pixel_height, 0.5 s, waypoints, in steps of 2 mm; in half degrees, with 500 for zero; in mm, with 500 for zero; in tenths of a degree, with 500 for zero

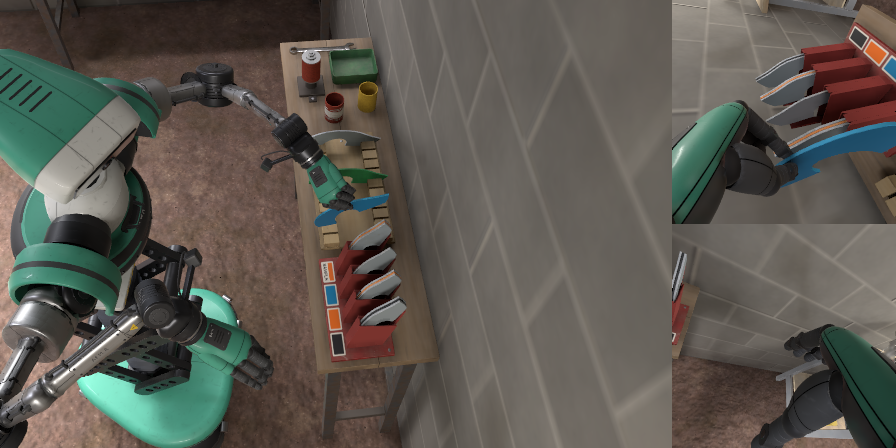R -134 1136 415, 0 100 0, 97 0 -26, 96, tips 15 -12 123, 21 106 124, 4 106 125, -13 107 122, -28 104 102. L 78 1312 858, 67 74 9, -17 3 98, 0, tips 15 -39 124, 17 -53 126, 6 -45 64, -10 -41 57, -22 -41 52. Base. Camera 2384, 3 85 52, 100 -4 0

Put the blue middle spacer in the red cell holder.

R235356624 L355219557505498442500t501490497i501511496m500500500r500499499l500500499
